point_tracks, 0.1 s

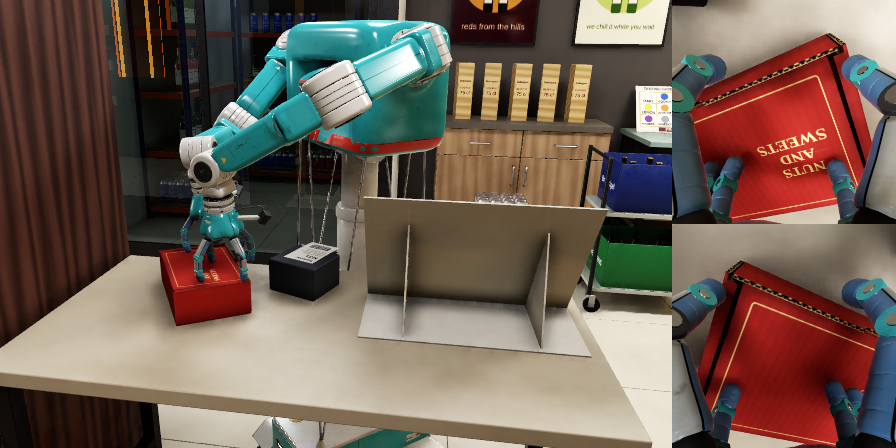R -274 48 1274, 9 95 30, 4 30 -95, 102, tips 0 -58 123, 57 0 123, 0 58 124, -61 0 123. L -224 87 1158, 4 92 39, 69 25 -68, 101, tips 0 57 123, 57 0 123, 0 -57 124, -61 0 122. Base. Camera 535, 1 -95 -31
0: (205.6, 193.1, 1.238)
1: (218.3, 235.5, 1.332)
2: (209.5, 253.6, 1.216)
3: (0.000, -0.058, 0.123)
4: (0.057, 0.000, 0.123)
5: (0.000, 0.058, 0.124)
6: (-0.061, 0.000, 0.123)
10: (219.1, 211.2, 1.111)
11: (243.2, 274.5, 1.117)
12: (210.4, 256.6, 1.199)
13: (0.000, 0.057, 0.123)
14: (0.057, 0.000, 0.123)
15: (0.000, -0.057, 0.124)
16: (-0.061, 0.000, 0.122)
base: (0.000, 0.000, 0.000)

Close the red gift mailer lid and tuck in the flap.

0: (204.7, 187.9, 1.236)
1: (217.9, 230.6, 1.330)
2: (208.8, 248.4, 1.214)
3: (0.000, -0.057, 0.123)
4: (0.058, 0.000, 0.123)
5: (0.000, 0.058, 0.123)
6: (-0.053, 0.000, 0.124)
10: (219.1, 205.9, 1.109)
11: (243.9, 269.2, 1.115)
12: (210.9, 251.7, 1.197)
13: (0.000, 0.058, 0.124)
15: (0.000, -0.057, 0.123)
16: (-0.054, 0.000, 0.123)
